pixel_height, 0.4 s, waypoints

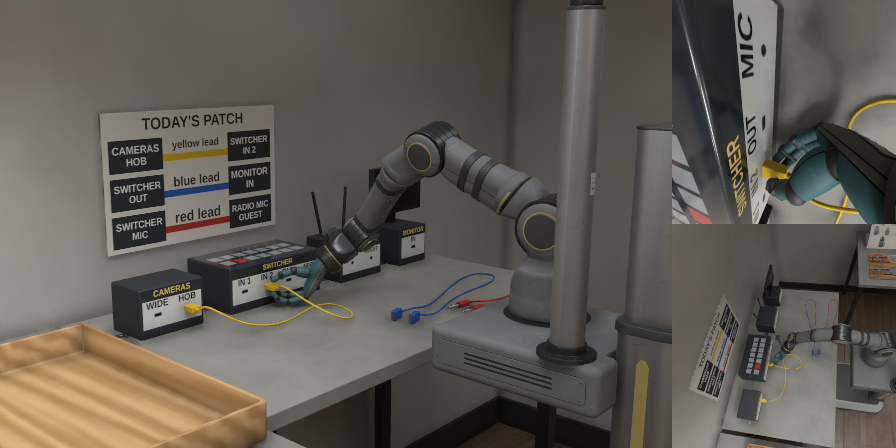R -132 475 1681, -99 4 -11, 4 100 0, 17, tips 11 25 104, 20 55 106, 6 55 105. Base. Camera 522, 0 20 98, 100 0 0

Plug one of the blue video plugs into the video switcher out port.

R326266090541466504505t501496501i500501500m500502500
